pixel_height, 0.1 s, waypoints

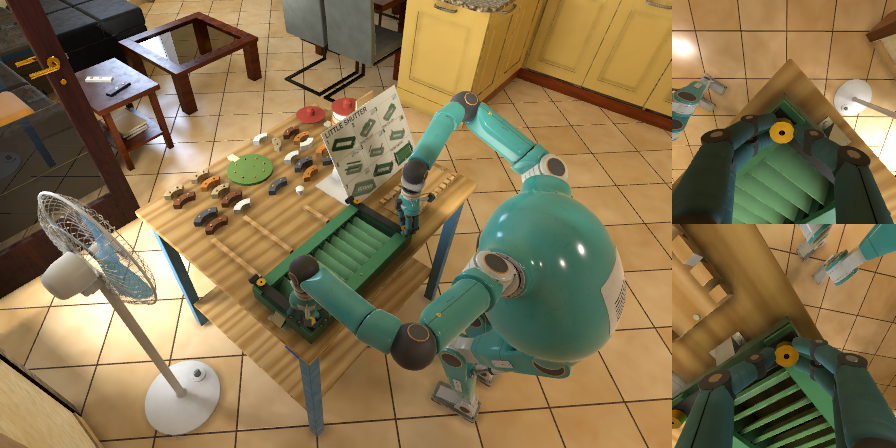R 222 1040 930, -1 100 -1, 31 0 -95, 16, tips 0 -16 145, 12 17 146, -12 17 145. L -74 1041 587, 1 100 0, -100 1 -2, 17, tips 0 17 145, 12 -16 146, -12 -18 146. Base. Camera 1122, 0 74 67, 100 0 0

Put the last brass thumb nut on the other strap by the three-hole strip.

R404226081500552500485t500512495i500493498m500490496 L309320079500553500486t500485494i500511496m500510497 B500500500
